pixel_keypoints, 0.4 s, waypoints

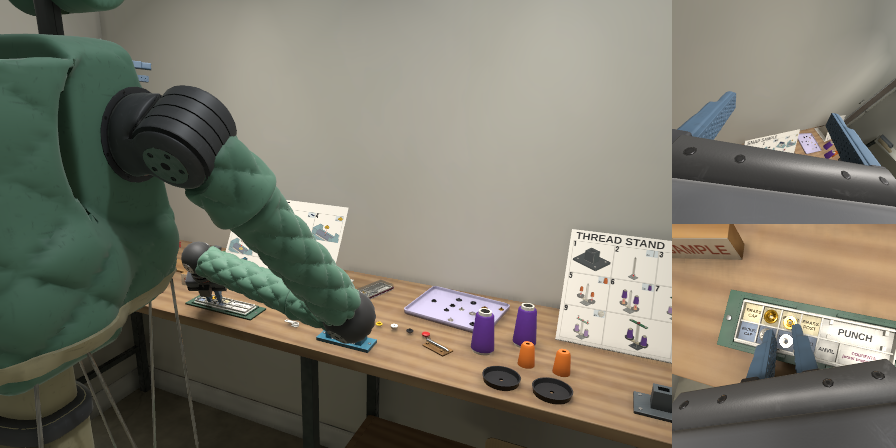R -366 222 1627, 4 63 78, 100 0 -5, 20. L -599 -476 1704, 92 0 39, 39 -7 -92, 110. Base. Camera 711, -1 -96 -29

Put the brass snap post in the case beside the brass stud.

R374563494377597495390597495 L269267500312263500309283500 B500500500
